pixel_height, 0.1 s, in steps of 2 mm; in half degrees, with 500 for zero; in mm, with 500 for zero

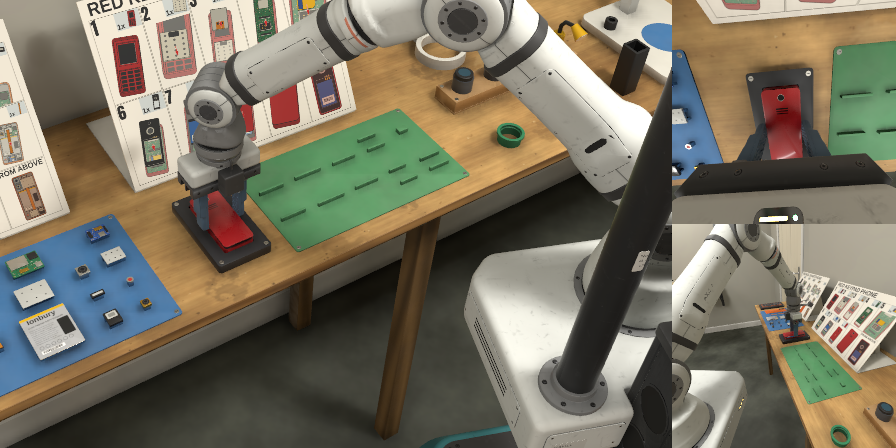R -107 1047 1032, 0 100 0, 83 0 56, 49. Camera 1886, 5 72 70, 100 -6 0

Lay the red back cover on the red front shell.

R219214417500500500497
